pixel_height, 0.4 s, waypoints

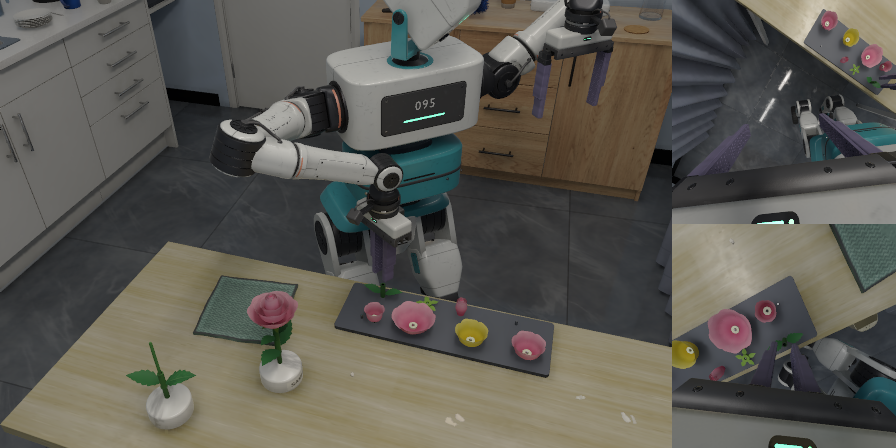R 68 904 1042, 0 100 1, -58 -1 82, 25. L 467 596 1208, 0 100 0, -94 0 -35, 128. Base. Camera 994, -2 59 80, 100 4 0

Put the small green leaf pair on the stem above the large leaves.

R382284045499501500500 B500500500
